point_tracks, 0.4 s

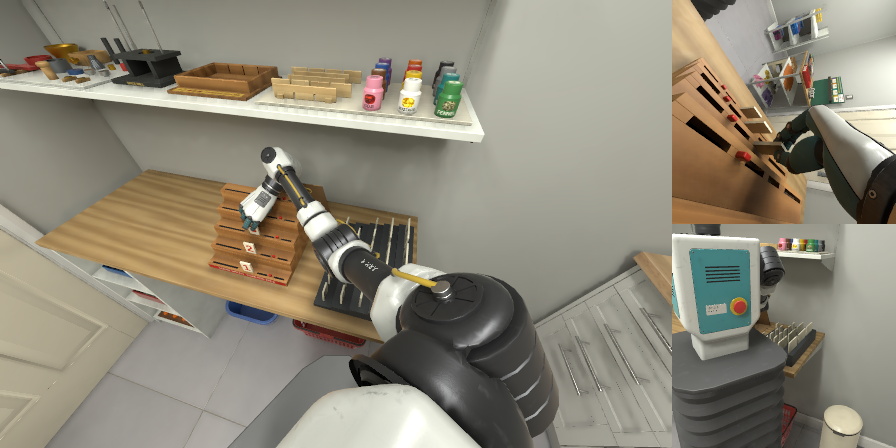R -273 3 726, -55 48 68, -29 65 -70, 1, tips 15 37 124, 25 53 126, 6 55 125, -10 43 56, -22 42 51. Base. Head -45 46. Camera 686, 0 -69 -72
0: (263.4, 203.8, 0.645)
1: (252.7, 221.8, 0.734)
2: (249.0, 226.1, 0.719)
3: (0.015, 0.037, 0.124)
4: (0.025, 0.053, 0.126)
5: (0.006, 0.055, 0.125)
6: (-0.010, 0.043, 0.056)
7: (-0.022, 0.042, 0.051)
base: (0.000, 0.000, 0.000)
head: (-0.781, 0.798)

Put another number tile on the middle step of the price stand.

0: (263.5, 204.4, 0.647)
1: (253.0, 222.1, 0.736)
2: (249.1, 226.6, 0.720)
3: (0.015, 0.035, 0.124)
4: (0.024, 0.055, 0.126)
5: (0.007, 0.057, 0.125)
7: (-0.022, 0.042, 0.050)
head: (-0.779, 0.798)
